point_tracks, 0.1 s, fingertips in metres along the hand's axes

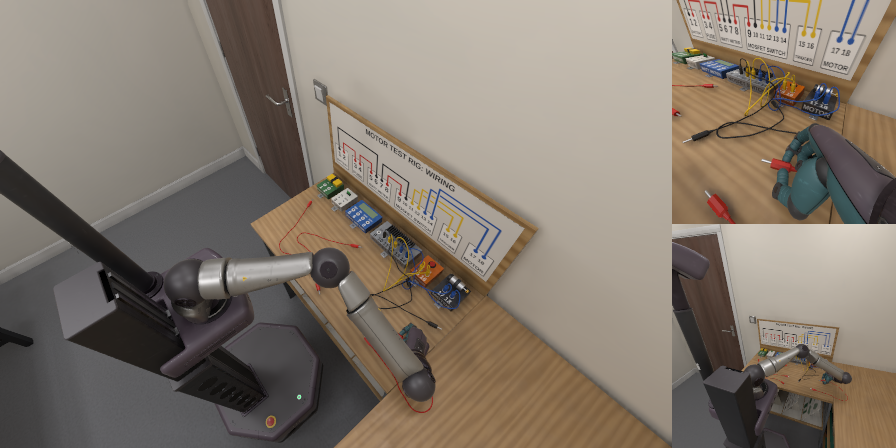R 198 358 969, -31 28 91, 65 -63 42, 2, tips 18 34 106, 18 58 107, 6 44 64, -10 42 57, -22 42 52. Base. Camera 1862, -7 -60 -80
0: (418.7, 338.3, 0.860)
1: (395.6, 338.5, 0.964)
2: (399.5, 333.1, 0.973)
3 thumb: (0.018, 0.034, 0.106)
4 index: (0.018, 0.058, 0.107)
5 middle: (0.006, 0.044, 0.064)
6 ring: (-0.010, 0.042, 0.057)
7 little: (-0.022, 0.042, 0.052)
base: (0.000, 0.000, 0.000)

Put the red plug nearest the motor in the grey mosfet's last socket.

0: (406.2, 313.5, 0.871)
1: (386.0, 320.2, 0.972)
2: (388.8, 314.9, 0.982)
3 thumb: (0.018, 0.042, 0.103)
4 index: (0.019, 0.049, 0.103)
5 middle: (0.006, 0.044, 0.063)
6 ring: (-0.010, 0.043, 0.056)
7 little: (-0.021, 0.042, 0.052)
